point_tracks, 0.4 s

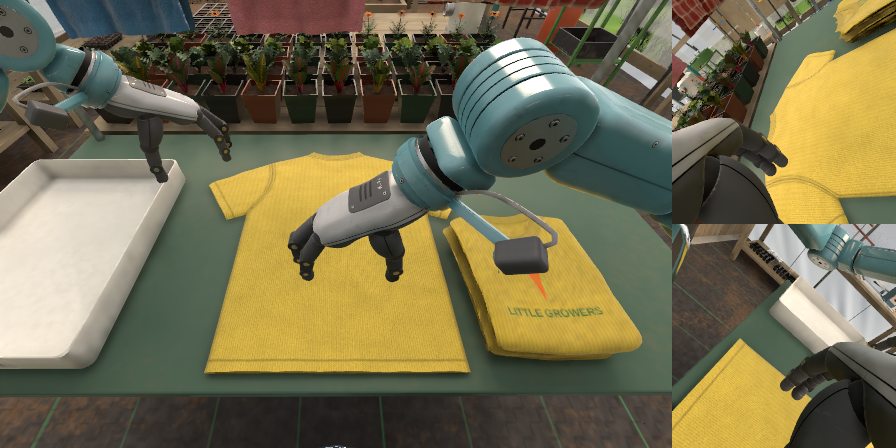R 16 55 337, 0 64 77, -100 -5 5, 85, tips 15 -3 124, 21 96 126, 4 97 125. L -225 -97 454, 0 64 76, -82 44 -37, 85, tips 15 3 124, 21 -96 126, 4 -97 125. Base. Head 0 50. Camera 435, 0 -64 -77
0: (353.0, 197.0, 0.245)
1: (393.2, 272.1, 0.335)
2: (304.4, 266.6, 0.340)
3: (0.015, -0.003, 0.124)
4: (0.021, 0.096, 0.126)
5: (0.004, 0.097, 0.125)
10: (157.6, 85.3, 0.362)
11: (158.6, 174.1, 0.434)
12: (225.0, 150.5, 0.473)
13: (0.015, 0.003, 0.124)
14: (0.021, -0.096, 0.126)
15: (0.004, -0.097, 0.125)
base: (0.000, 0.000, 0.000)
head: (0.000, 0.874)

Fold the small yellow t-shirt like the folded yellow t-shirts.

0: (277.6, 235.8, 0.254)
1: (321.3, 297.3, 0.345)
2: (264.2, 295.0, 0.347)
3: (0.015, 0.017, 0.124)
4: (0.021, 0.078, 0.126)
5: (0.004, 0.078, 0.125)
10: (176.4, 96.3, 0.410)
11: (185.2, 170.2, 0.491)
12: (224.7, 156.5, 0.515)
13: (0.015, -0.017, 0.124)
14: (0.021, -0.078, 0.126)
15: (0.004, -0.078, 0.125)
head: (0.000, 0.872)
